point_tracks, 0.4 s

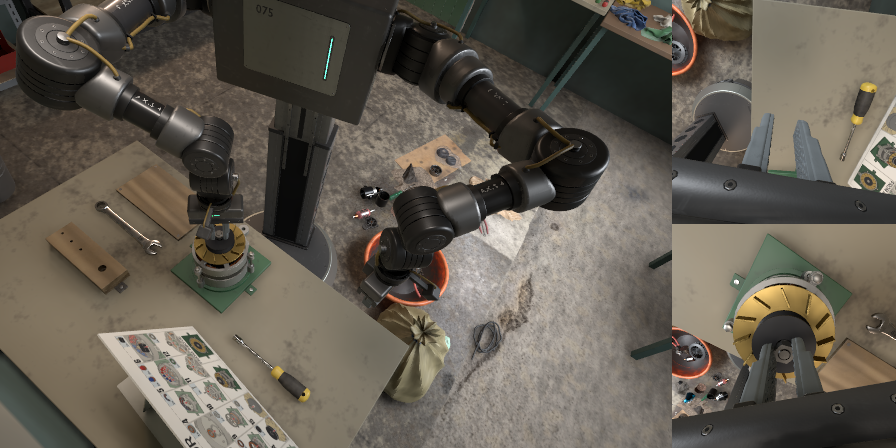R -272 22 904, -19 56 81, -97 3 -24, 18. L 78 155 824, -19 55 81, -67 53 -52, 22. Base. Camera 973, 18 -55 -81
0: (214.8, 201.4, 0.807)
1: (226.6, 232.2, 0.908)
2: (209.5, 232.7, 0.899)
10: (388.9, 270.4, 0.727)
11: (365.4, 302.4, 0.813)
12: (377.8, 289.9, 0.835)
base: (0.000, 0.000, 0.000)

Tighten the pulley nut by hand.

0: (214.6, 201.1, 0.807)
1: (220.3, 235.0, 0.901)
2: (215.2, 229.2, 0.907)
10: (388.7, 270.2, 0.727)
11: (365.3, 302.2, 0.813)
12: (377.6, 289.8, 0.835)
